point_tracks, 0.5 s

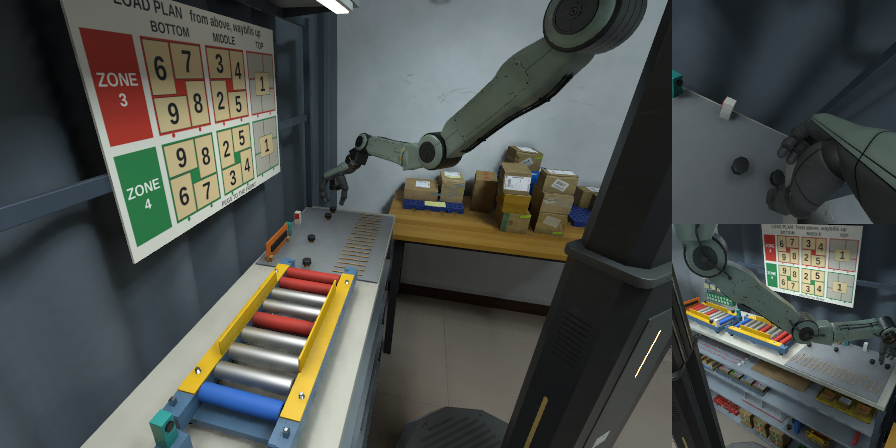R -8 -97 1323, -2 92 40, -87 -21 44, 50, tips 19 22 149, 31 90 150, 8 91 150, -13 48 80. Base. Camera 1385, 2 -91 -41
0: (333.4, 169.6, 1.275)
1: (340.6, 200.4, 1.307)
2: (325.5, 197.4, 1.338)
3: (0.019, 0.022, 0.149)
4: (0.031, 0.090, 0.150)
5: (0.008, 0.091, 0.150)
6: (-0.013, 0.048, 0.080)
base: (0.000, 0.000, 0.000)

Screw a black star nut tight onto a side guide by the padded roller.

0: (332.9, 170.7, 1.290)
1: (339.9, 201.0, 1.324)
2: (325.0, 197.8, 1.356)
4: (0.031, 0.091, 0.150)
